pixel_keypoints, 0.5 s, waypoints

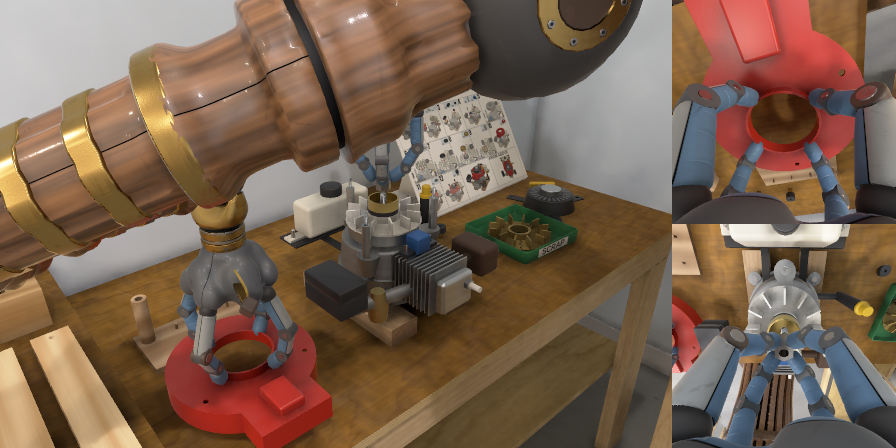R 84 -92 1003, 4 89 45, 99 1 -11, 18, tips 0 -18 178, 19 0 177, -1 19 178, -19 0 178. L -142 185 836, 4 89 45, -37 43 -82, 92, tips 0 55 178, 56 0 178, 0 -56 178, -55 0 178. Base. Camera 1373, -4 -89 -45

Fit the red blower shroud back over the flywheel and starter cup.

R546322502540421501553421503t500523485i470504480m502466476r535494475 L394579502387713508420653494t500474491i462501486m500538486r538500486 B500500500
